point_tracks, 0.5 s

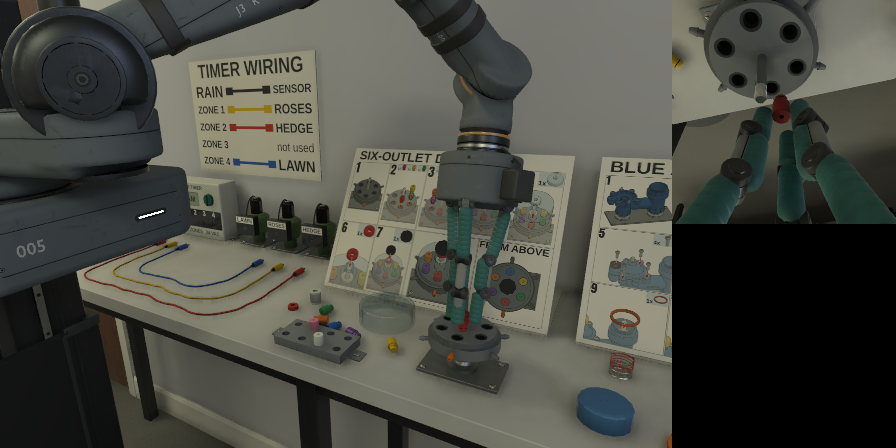R 161 111 581, -11 99 5, 99 11 -2, 19. Base. Camera 388, -4 -96 -28
0: (472.8, 216.8, 0.575)
1: (445.9, 308.5, 0.581)
2: (476.2, 312.0, 0.581)
base: (0.000, 0.000, 0.000)

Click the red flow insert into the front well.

0: (464.6, 226.6, 0.578)
1: (440.2, 317.3, 0.590)
2: (469.2, 319.8, 0.589)
